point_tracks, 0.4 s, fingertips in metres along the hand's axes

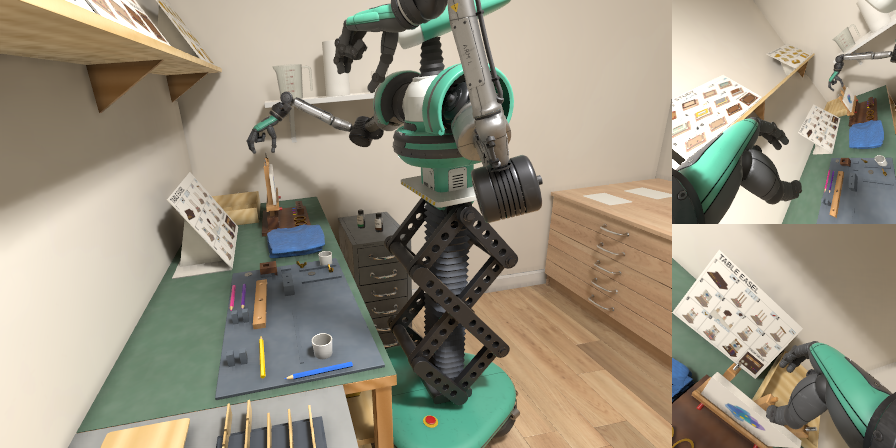R -293 -300 1564, -2 94 33, -96 8 -28, 60, tips 15 10 124, 24 84 125, 7 85 125, -10 40 66, -21 39 59. L 41 -273 708, -30 73 62, 67 62 -41, 57, tips 15 -11 124, 23 -83 126, 6 -82 126, -10 -40 66, -21 -39 59. Base. Camera 1315, -8 -94 -34
0: (261.2, 118.2, 1.524)
1: (272.5, 148.6, 1.575)
2: (252.5, 149.2, 1.552)
3 thumb: (0.015, 0.010, 0.124)
4 index: (0.024, 0.084, 0.125)
5 middle: (0.007, 0.085, 0.125)
6 ring: (-0.010, 0.040, 0.066)
7 little: (-0.021, 0.039, 0.059)
10: (382.3, 3.2, 0.634)
11: (372.5, 83.8, 0.692)
12: (343.4, 64.3, 0.723)
13 thumb: (0.015, -0.011, 0.124)
14 index: (0.023, -0.083, 0.126)
15 middle: (0.006, -0.082, 0.126)
16 ring: (-0.010, -0.040, 0.066)
17 little: (-0.021, -0.039, 0.059)
base: (0.000, 0.000, 0.000)

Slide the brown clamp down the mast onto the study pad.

0: (258.3, 122.5, 1.423)
1: (271.8, 154.3, 1.477)
2: (250.6, 156.4, 1.440)
3 thumb: (0.015, 0.008, 0.124)
4 index: (0.024, 0.086, 0.125)
5 middle: (0.007, 0.086, 0.125)
6 ring: (-0.010, 0.041, 0.066)
10: (382.3, 3.2, 0.634)
11: (372.5, 83.9, 0.692)
12: (343.4, 64.4, 0.723)
17 little: (-0.021, -0.040, 0.059)
